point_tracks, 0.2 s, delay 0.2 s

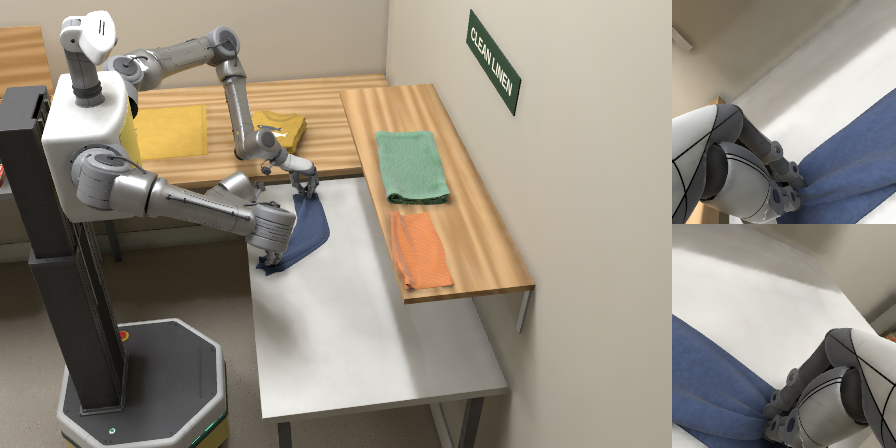R -178 95 2066, 2 78 63, 75 40 -52, 0, tips 17 39 135, 25 53 135, 7 56 137, -11 51 132. L -94 -97 2294, 12 75 65, -99 16 0, 0, tips 17 -44 135, 28 -56 136, 6 -56 135, -11 -52 131. Base. Camera 2194, 0 -76 -64
0: (269.5, 223.5, 1.991)
1: (270.3, 254.6, 2.071)
2: (275.2, 257.6, 2.061)
3: (0.017, 0.039, 0.135)
4: (0.025, 0.053, 0.135)
5: (0.007, 0.056, 0.137)
6: (-0.011, 0.051, 0.132)
10: (299.8, 162.1, 2.216)
11: (302.4, 192.9, 2.294)
12: (308.6, 192.0, 2.294)
13: (0.017, -0.044, 0.135)
14: (0.028, -0.056, 0.136)
15: (0.006, -0.056, 0.135)
16: (-0.011, -0.052, 0.131)
base: (0.000, 0.000, 0.000)

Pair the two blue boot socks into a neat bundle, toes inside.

0: (269.8, 224.0, 1.992)
1: (270.6, 255.0, 2.073)
2: (275.5, 258.0, 2.062)
3: (0.019, 0.063, 0.127)
4: (0.022, 0.044, 0.131)
5: (0.006, 0.047, 0.133)
6: (-0.011, 0.052, 0.132)
10: (300.1, 162.2, 2.217)
11: (302.6, 193.0, 2.295)
12: (308.8, 192.1, 2.295)
13: (0.020, -0.068, 0.124)
14: (0.022, -0.042, 0.130)
15: (0.006, -0.049, 0.132)
16: (-0.011, -0.053, 0.131)
